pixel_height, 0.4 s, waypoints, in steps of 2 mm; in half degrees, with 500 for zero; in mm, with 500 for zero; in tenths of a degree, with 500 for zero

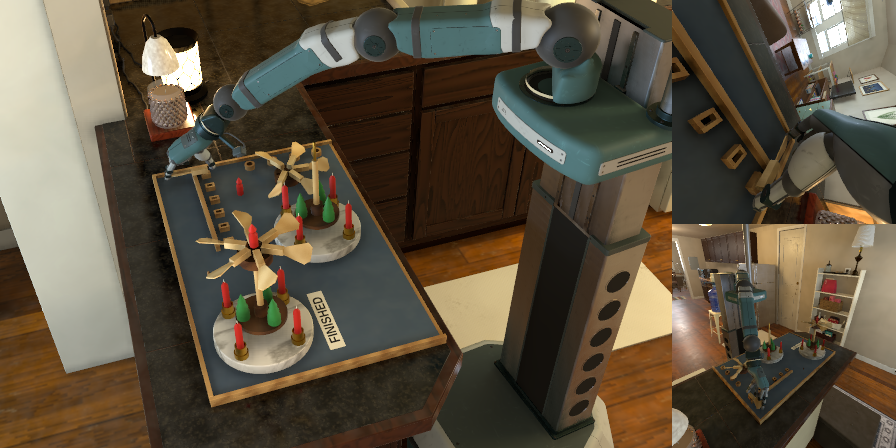R -351 1053 1439, -9 91 40, -95 5 -32, 62, tips 15 -5 125, 15 99 125, 6 44 74. Base. Camera 2008, -1 65 76, 100 1 0

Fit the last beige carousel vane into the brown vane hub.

R189170478500500500493t500507500i500499500m500500500 B500500500
